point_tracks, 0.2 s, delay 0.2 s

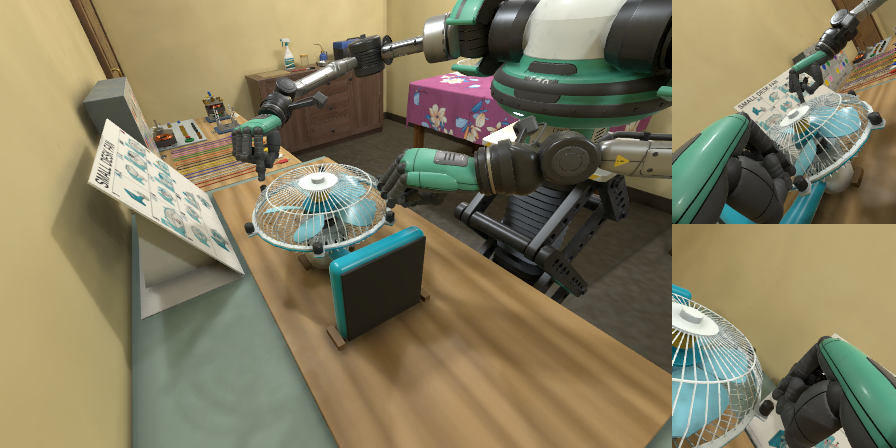R -149 -97 609, -3 100 2, -34 1 -94, 0, tips 21 45 81, 17 48 125, 6 43 74, -10 40 66, -22 39 60. L 89 -33 482, -41 56 72, 84 55 6, 0, tips 22 -44 81, 18 -48 125, 6 -44 75, -10 -40 66, -22 -39 60. Base. Camera 1246, -9 -82 -57
0: (261.4, 113.1, 0.607)
1: (262.9, 174.8, 0.619)
2: (257.1, 173.4, 0.600)
3: (0.021, 0.045, 0.081)
4: (0.017, 0.048, 0.125)
5: (0.006, 0.043, 0.074)
6: (-0.010, 0.040, 0.066)
7: (-0.022, 0.039, 0.060)
10: (443.2, 145.8, 0.395)
11: (397.4, 205.7, 0.482)
12: (386.8, 198.7, 0.481)
13: (0.022, -0.044, 0.081)
14: (0.018, -0.048, 0.125)
15: (0.006, -0.044, 0.075)
16: (-0.010, -0.040, 0.066)
17: (-0.022, -0.039, 0.060)
base: (0.000, 0.000, 0.000)

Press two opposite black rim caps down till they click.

0: (262.4, 115.2, 0.610)
1: (263.8, 176.6, 0.621)
2: (258.1, 175.2, 0.603)
5: (0.006, 0.043, 0.075)
6: (-0.009, 0.040, 0.066)
10: (443.9, 148.4, 0.396)
11: (398.1, 207.6, 0.484)
12: (387.6, 200.6, 0.482)
13: (0.021, -0.044, 0.080)
15: (0.006, -0.044, 0.074)
